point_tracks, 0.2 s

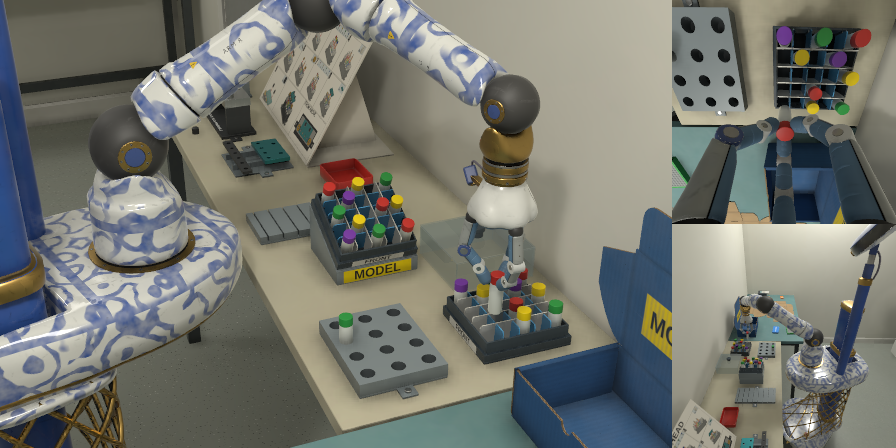R 223 71 1318, 1 88 47, 99 7 -15, 15, tips 0 -15 147, 15 8 146, -13 8 146. Base. Camera 818, -2 -88 -47
0: (502.0, 196.6, 1.262)
1: (483.4, 273.5, 1.321)
2: (508.9, 275.4, 1.316)
3: (0.000, -0.015, 0.147)
4: (0.015, 0.008, 0.146)
5: (-0.013, 0.008, 0.146)
base: (0.000, 0.000, 0.000)

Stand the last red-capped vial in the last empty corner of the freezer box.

0: (500.1, 203.1, 1.266)
1: (487.1, 280.0, 1.323)
2: (501.7, 281.1, 1.320)
3: (0.000, -0.005, 0.142)
4: (0.003, 0.001, 0.140)
5: (-0.003, 0.001, 0.141)
